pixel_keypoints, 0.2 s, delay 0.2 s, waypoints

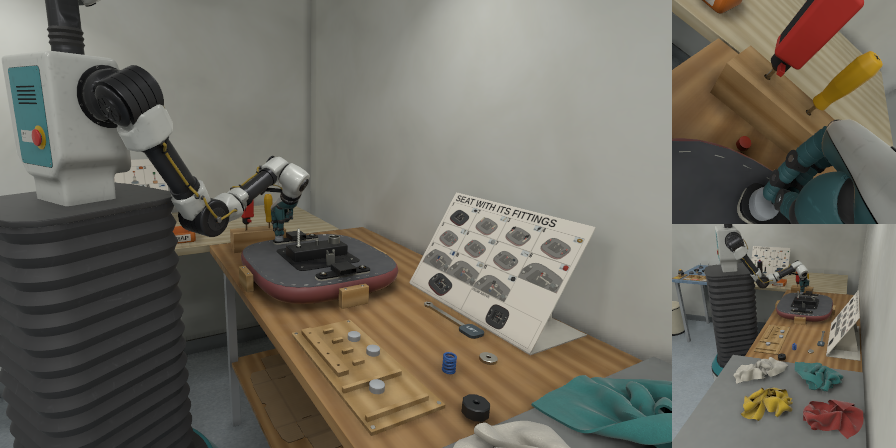R -187 28 1415, -2 96 28, -45 -25 86, 0, tips 15 48 122, 24 48 124, 5 50 123, -10 42 56, -22 42 51. Base. Camera 473, 2 -97 -26

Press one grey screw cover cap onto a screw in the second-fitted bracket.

R446448478448505467443500487t501475502i500521501m502523502r500498506l501498504 B500500500
